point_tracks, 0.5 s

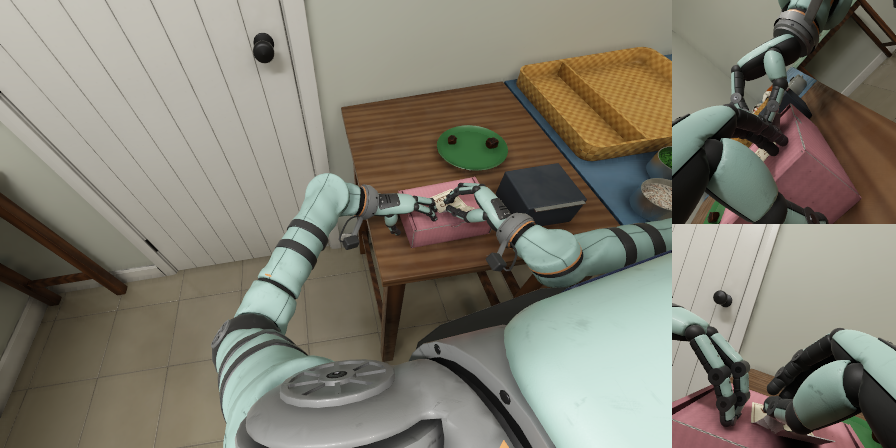R 227 -38 654, -56 2 83, -8 -100 -2, 2, tips 12 33 103, 17 47 104, 3 49 104. L 163 0 682, 52 45 72, -84 42 35, 67, tips 12 0 104, 17 -79 105, 3 -79 105. Base. Camera 614, -9 -59 -80
0: (509.6, 199.0, 0.554)
1: (449.6, 209.6, 0.654)
2: (448.8, 198.6, 0.653)
3: (0.012, 0.033, 0.103)
4: (0.017, 0.047, 0.104)
5: (0.003, 0.049, 0.104)
10: (390.2, 192.9, 0.595)
11: (394.6, 231.5, 0.697)
12: (433.2, 214.0, 0.667)
13: (0.012, 0.000, 0.104)
14: (0.017, -0.079, 0.105)
15: (0.003, -0.079, 0.105)
base: (0.000, 0.000, 0.000)

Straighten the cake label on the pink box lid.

0: (504.6, 190.5, 0.562)
1: (448.9, 213.8, 0.661)
2: (445.3, 192.9, 0.663)
3: (0.013, 0.019, 0.105)
4: (0.018, 0.054, 0.105)
5: (0.003, 0.055, 0.105)
10: (391.0, 194.1, 0.600)
11: (397.3, 231.6, 0.699)
12: (429.2, 217.5, 0.675)
14: (0.017, -0.079, 0.106)
15: (0.003, -0.068, 0.106)
